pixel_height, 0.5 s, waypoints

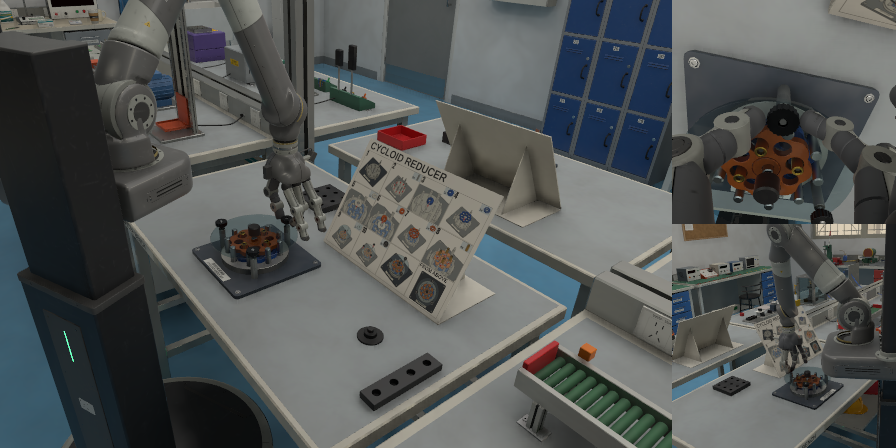R -113 624 1167, -1 100 0, 71 1 -70, 30, tips 0 -29 175, 30 97 175, 0 25 178, -30 100 174. Base. Camera 722, 1 48 87, 100 -2 0

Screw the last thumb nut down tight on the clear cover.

R286214098500366500504t500499500i500525484m500503500r500522485 B500500500
